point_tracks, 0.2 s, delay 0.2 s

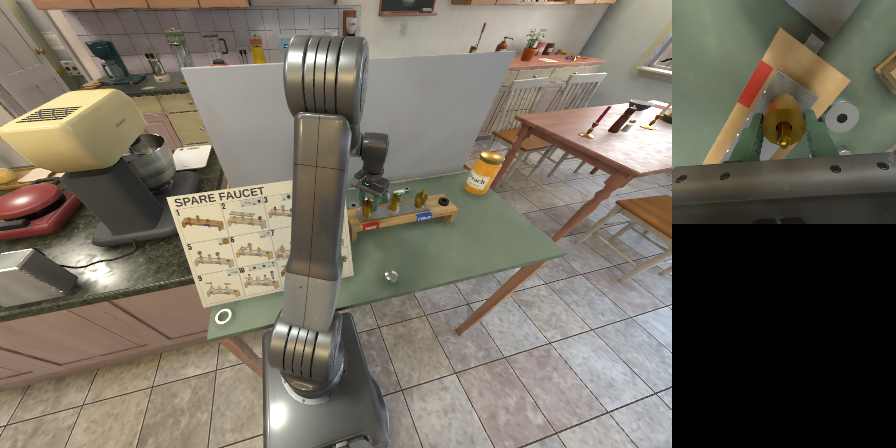R 117 -68 811, 0 69 72, -79 -44 43, 41. Base. Head -14 46. Camera 662, 0 -70 -72
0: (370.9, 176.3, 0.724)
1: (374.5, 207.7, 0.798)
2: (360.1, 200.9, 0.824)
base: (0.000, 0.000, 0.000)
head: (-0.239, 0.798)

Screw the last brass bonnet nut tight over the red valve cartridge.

0: (370.9, 176.6, 0.723)
1: (375.7, 208.5, 0.795)
2: (358.9, 200.4, 0.825)
